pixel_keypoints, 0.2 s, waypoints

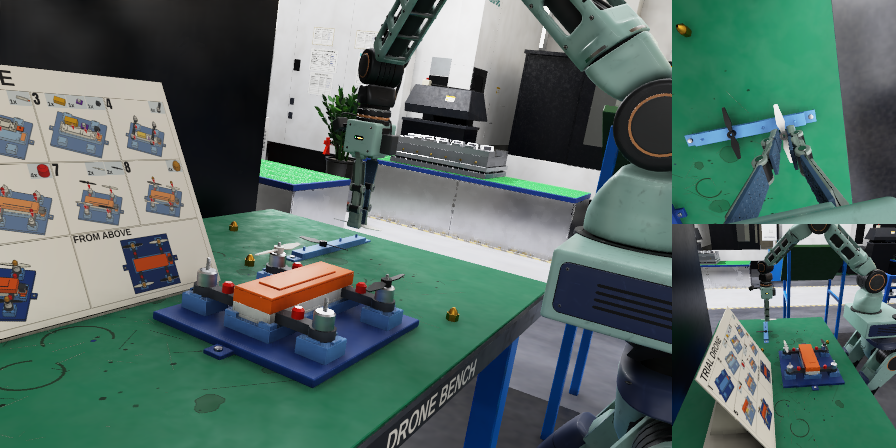R 43 -14 1189, -14 97 21, 48 -12 87, 13. Base. Camera 287, 13 -97 -21

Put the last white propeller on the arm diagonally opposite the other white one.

R529391452517489454522486452 B500500500
